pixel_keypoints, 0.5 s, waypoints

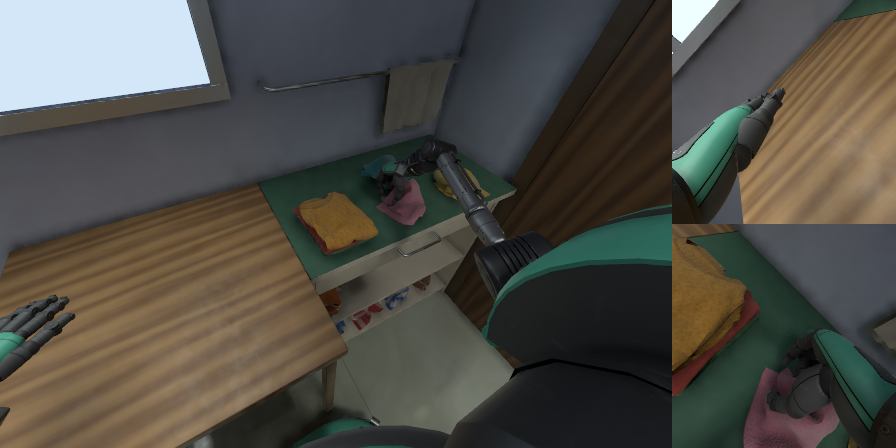R 158 -89 816, -3 70 72, -59 -59 55, 26, tips 15 18 124, 15 75 125, 6 44 74, -10 40 66, -22 39 59. L -464 228 433, -9 54 84, 22 83 -51, 29, tips 56 -104 74, 27 -144 97, 4 -153 102, -18 -145 97, -40 -122 85. Base. Head -29 43. Camera 1374, 3 -70 -72

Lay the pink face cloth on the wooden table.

R556419538553471538545462530t500506500i500493500m500500500r500500501l500500500 L140696498207736497218681502t500500500i500501500m500501500r500500500l500500500 B500500500
